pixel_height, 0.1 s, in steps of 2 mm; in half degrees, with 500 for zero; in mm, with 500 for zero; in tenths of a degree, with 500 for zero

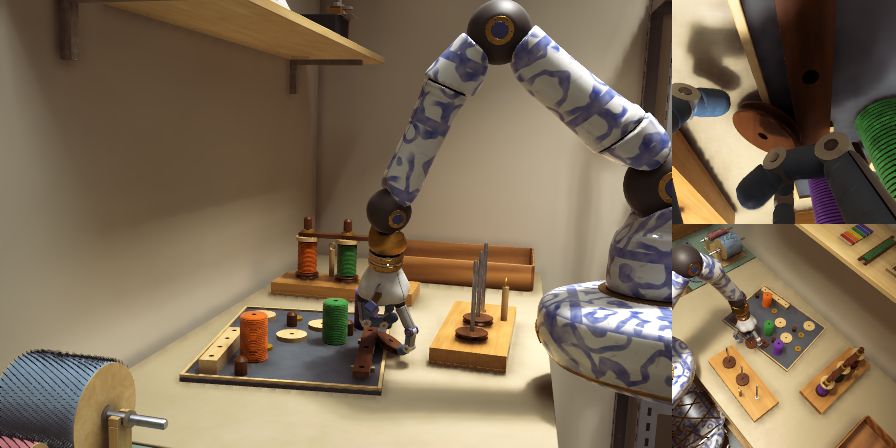R 90 378 1186, 0 96 29, -69 -21 70, 66, tips 0 -50 140, -18 -10 99, -46 26 146. Base. Camera 1189, 0 14 99, 100 -2 0

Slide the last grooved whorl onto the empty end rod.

R378342401500500500501t500499500i500500500m500500500 B500500500
